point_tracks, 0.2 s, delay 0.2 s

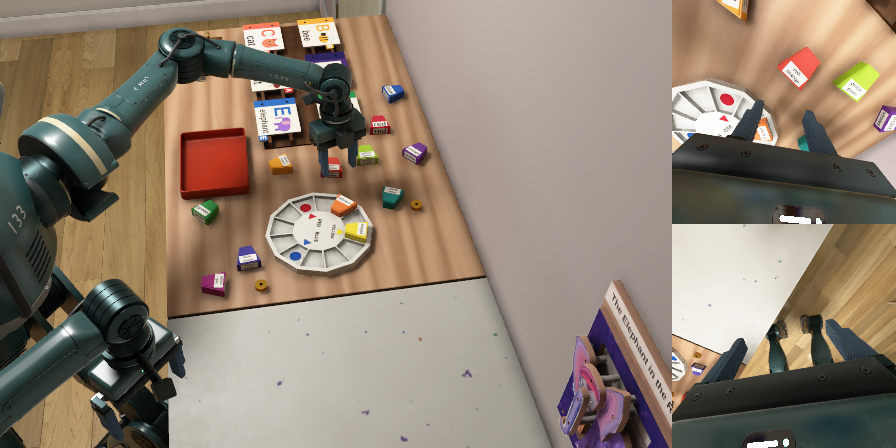R -265 246 1061, 0 68 73, -58 60 -55, 110. L 6 -126 1626, 3 73 69, 88 -34 32, 55. Base. Camera 1173, 0 -68 -73
0: (129.6, 350.8, 0.973)
1: (179.1, 365.9, 1.097)
2: (112.2, 432.9, 1.025)
10: (335.9, 118.8, 1.544)
11: (352.9, 159.0, 1.638)
12: (322.1, 170.1, 1.614)
base: (0.000, 0.000, 0.000)

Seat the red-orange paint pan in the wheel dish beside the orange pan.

0: (129.6, 351.0, 0.973)
1: (179.1, 366.1, 1.097)
2: (112.2, 433.1, 1.025)
10: (332.2, 110.8, 1.566)
11: (338.6, 143.4, 1.678)
12: (327.1, 165.2, 1.629)
